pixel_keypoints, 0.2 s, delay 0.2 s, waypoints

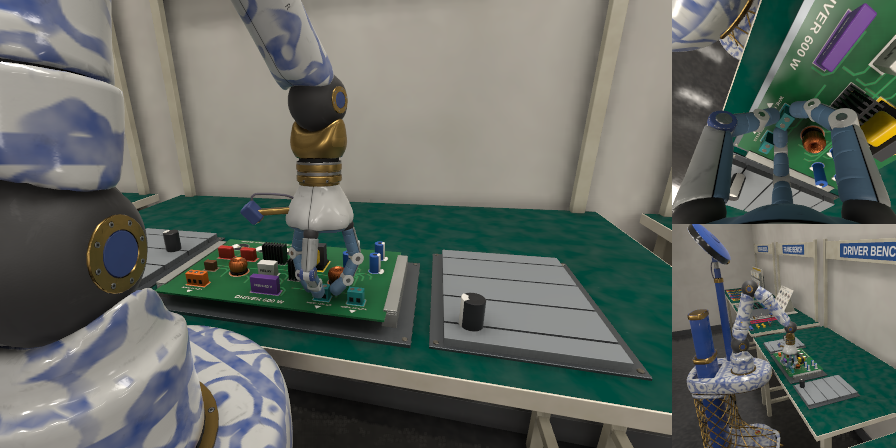R -21 90 502, 1 97 25, 27 -25 93, 19, tips 0 -14 141, 19 5 144, -19 6 144. Base. Camera 299, -4 -94 -33

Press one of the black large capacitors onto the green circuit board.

R485439477480577462493556493t500490504i504506502m496506502 B500500500
